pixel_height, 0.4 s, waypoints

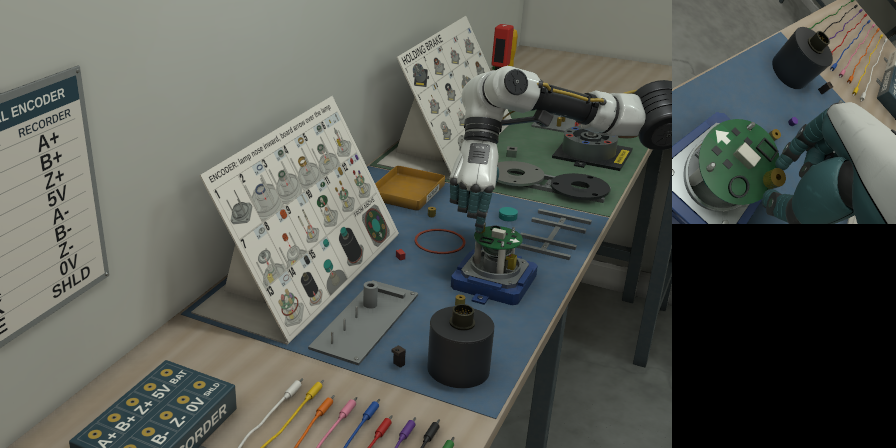R 255 684 1327, 1 100 1, -26 1 -97, 10, tips 15 29 125, 16 65 125, 7 44 72, -10 40 65, -22 41 57. Base. Camera 797, 0 46 89, 100 0 0

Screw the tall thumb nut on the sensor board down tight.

R479222110499447500499t500500500i500500500m500499502r500500502l500500500 B500500500
